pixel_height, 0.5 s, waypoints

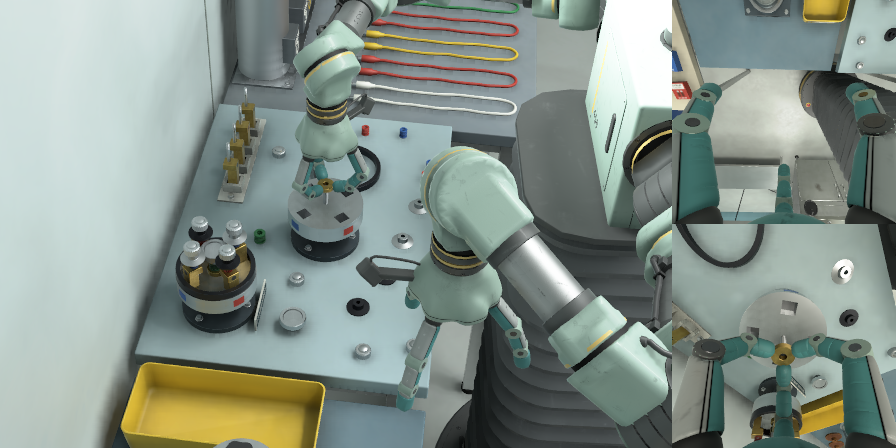R 3 1156 1259, 0 100 0, 30 0 -96, 21, tips 0 -20 132, 16 9 132, -16 9 132. L 137 938 760, 0 100 0, -40 0 92, 142, tips 0 82 147, 71 -41 147, -71 -41 147. Base. Camera 1266, 1 70 71, 100 -2 0

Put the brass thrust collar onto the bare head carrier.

R325196091500500500485t500502499i495498498m504498498 L446349329500500500500 B500500500
